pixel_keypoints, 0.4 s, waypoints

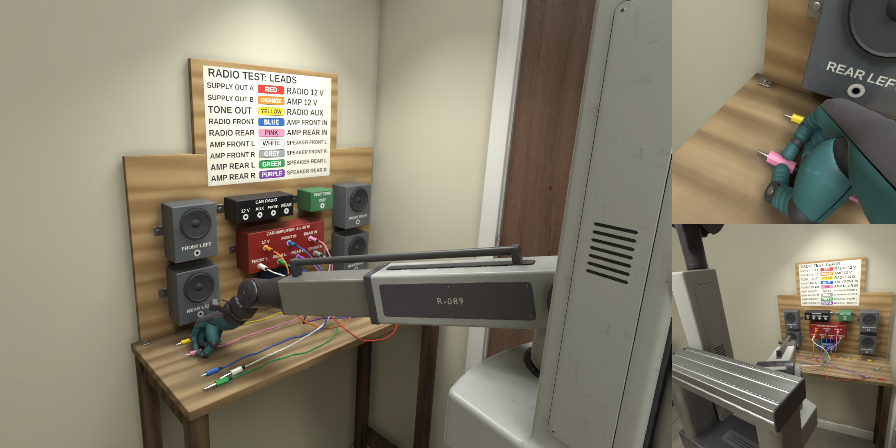R -340 322 1069, -36 93 -11, -67 -17 72, 0, tips 19 36 104, 20 55 102, 7 34 82, -8 31 75, -17 31 66. Base. Camera 1419, 2 -97 -24

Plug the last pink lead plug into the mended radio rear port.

R378620498362693495358686500t503529477i506478480m500498493r500498494l502499493 B500500500
